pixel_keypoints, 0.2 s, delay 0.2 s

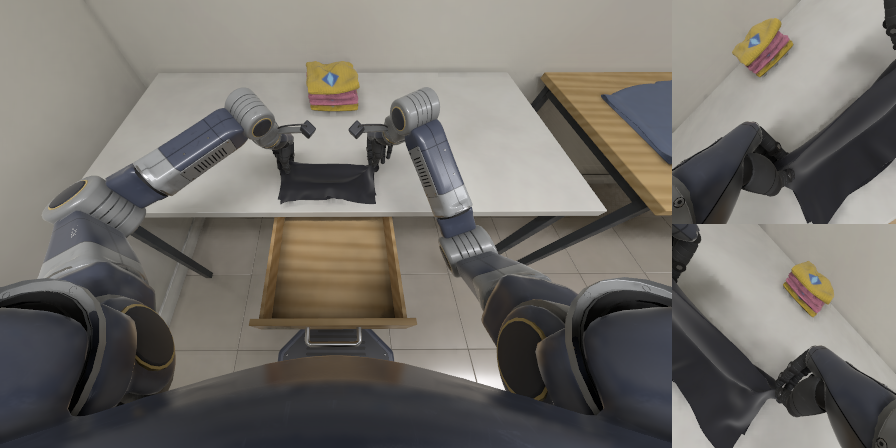R 110 -178 647, 2 57 82, -21 -80 56, 0, tips 16 44 122, 21 56 126, 5 53 125, -13 47 122, -27 49 109. L -137 -164 649, -1 62 79, -9 78 -61, 0, tips 14 -36 125, 22 -49 125, 2 -47 126, -12 -47 121, -28 -86 110. Base. Head 0 60. Camera 1346, 0 -50 -87

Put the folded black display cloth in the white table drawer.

R540349562537410543534402551t504527485i498479490m500492495r500500500l500500500 L448355558453416541455410542t505464482i496521490m503510495r500500500l500500500 B500500500 E500499
